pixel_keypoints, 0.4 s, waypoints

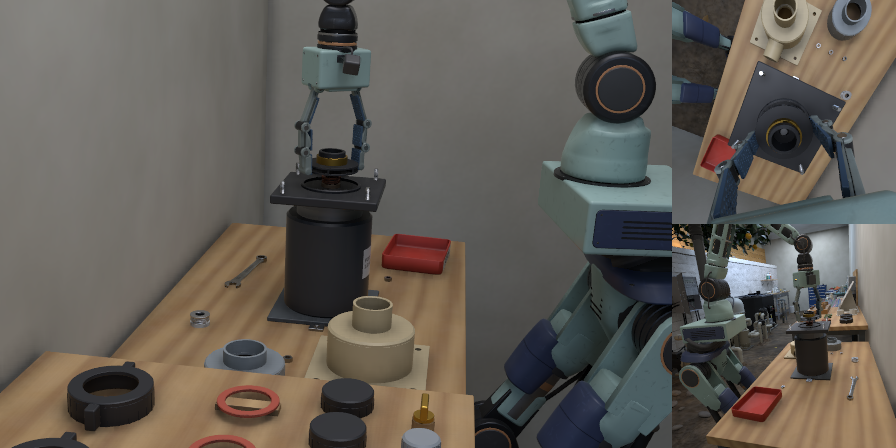R -6 -104 1449, -4 96 28, -85 11 -51, 87. Camera 571, 4 -96 -28

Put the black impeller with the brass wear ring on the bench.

R499271496521379493470384499
